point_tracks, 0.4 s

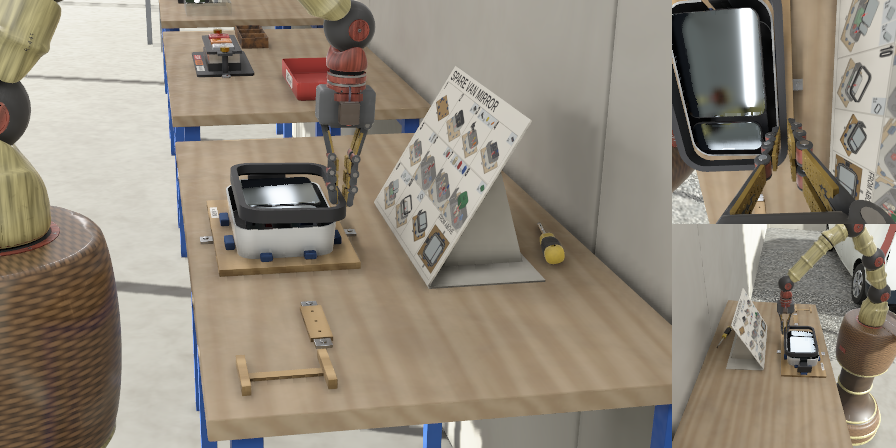R 8 -53 1819, -5 94 33, 99 -1 17, 10. Base. Camera 658, 1 -94 -33
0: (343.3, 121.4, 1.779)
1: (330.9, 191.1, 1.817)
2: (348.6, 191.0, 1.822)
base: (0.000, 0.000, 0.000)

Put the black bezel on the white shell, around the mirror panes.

0: (343.8, 121.9, 1.778)
1: (334.1, 191.7, 1.816)
2: (345.9, 191.6, 1.820)
